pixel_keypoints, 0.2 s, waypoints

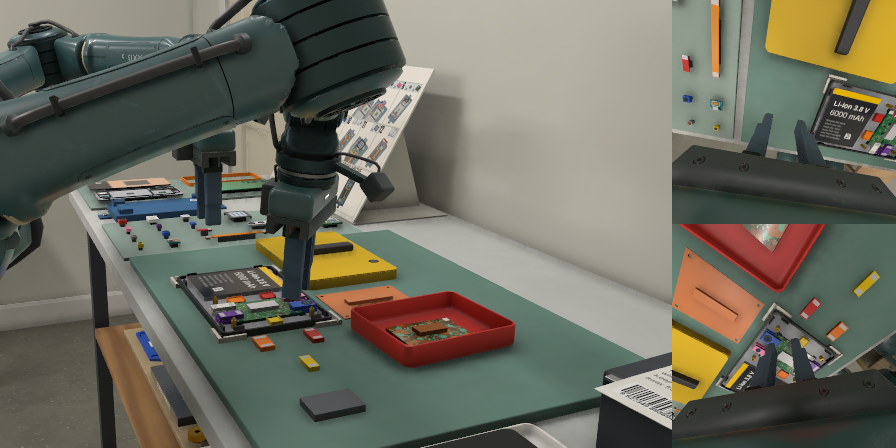R -45 66 878, -11 94 32, -26 29 -92, 21. L -175 -15 1075, -2 97 25, 42 23 -88, 32. Base. Camera 341, 2 -97 -25

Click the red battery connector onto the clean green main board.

R482446462480590469456606476 L371352501378488500368476500 B500500500
